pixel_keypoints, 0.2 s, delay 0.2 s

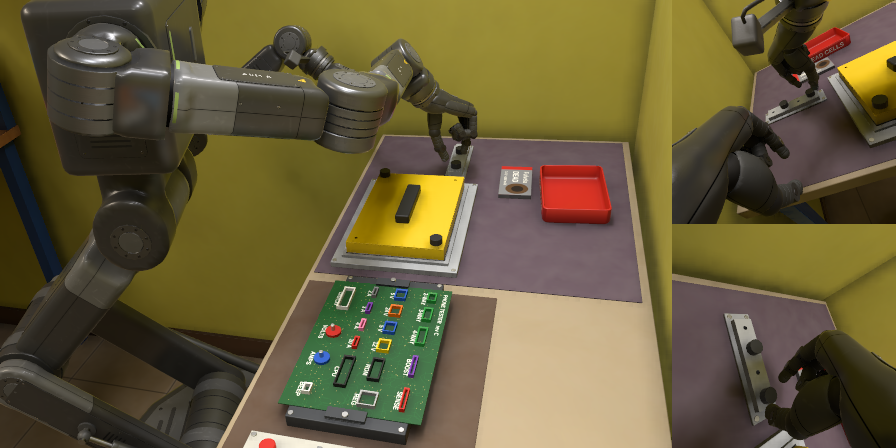R 229 -141 1316, 18 90 41, 89 -32 32, 16, tips 15 25 125, 15 68 125, 6 44 75, -10 40 66, -21 39 60. L 59 -203 1398, 26 92 30, -95 18 27, 16, tips 15 -25 124, 15 -68 126, 7 -44 74, -10 -40 66, -21 -39 59. Base. Camera 636, -10 -84 -53

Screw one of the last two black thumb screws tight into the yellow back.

R609315508609408508624399508t500500500i500500500m500500500r500500500l499500500 L513266500518354500537348499t500500500i500500500m500500500r500499499l500500500 B500500500
